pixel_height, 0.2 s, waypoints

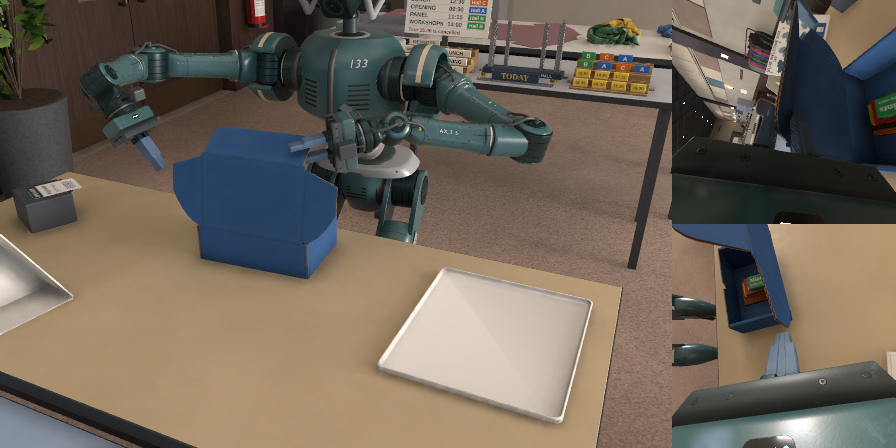R -378 507 1302, 56 79 -25, -40 -1 -92, 0. L -83 455 1221, -94 14 -30, 9 98 19, 20. Base. Camera 709, 0 45 89, 100 1 0

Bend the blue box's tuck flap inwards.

R158163202500500500500 L295161237469500513497 B500500500
